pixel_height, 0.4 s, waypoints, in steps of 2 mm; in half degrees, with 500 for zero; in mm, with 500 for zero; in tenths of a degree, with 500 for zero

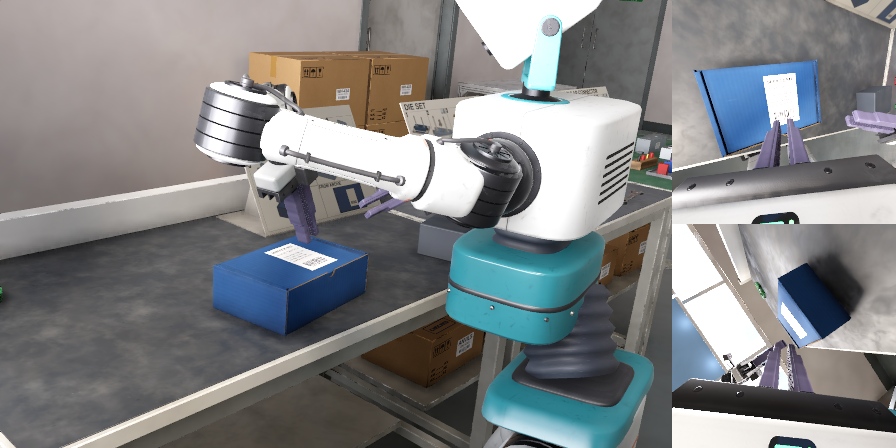R 91 385 1327, -78 29 -55, 55 74 -39, 12. L -24 403 1206, 24 91 35, 52 -42 74, 12. Base. Camera 1350, 2 30 95, 100 -7 0

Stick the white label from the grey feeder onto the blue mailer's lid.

R373200487500500501558 L289227483499501500558
